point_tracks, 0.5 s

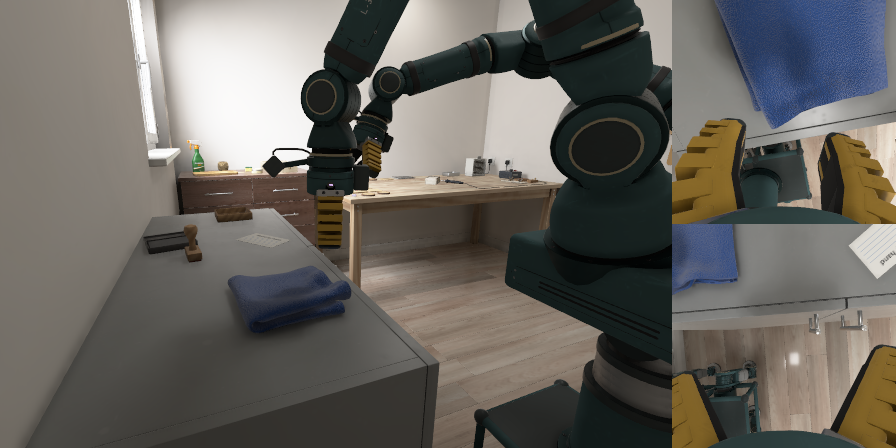R 40 -112 744, -35 93 7, -43 -23 87, 87. L -10 14 525, -2 97 26, -2 -26 97, 52. Camera 1107, 0 -97 -25
0: (372.7, 120.0, 0.736)
1: (365.6, 174.5, 0.697)
2: (342.1, 169.9, 0.790)
10: (329.8, 153.4, 0.494)
11: (328.6, 226.0, 0.560)
12: (328.6, 239.3, 0.490)

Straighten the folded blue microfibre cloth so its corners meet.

0: (372.8, 120.0, 0.736)
1: (365.6, 174.5, 0.697)
2: (342.1, 169.8, 0.790)
10: (329.2, 172.2, 0.482)
11: (320.8, 244.3, 0.544)
12: (337.0, 259.0, 0.485)
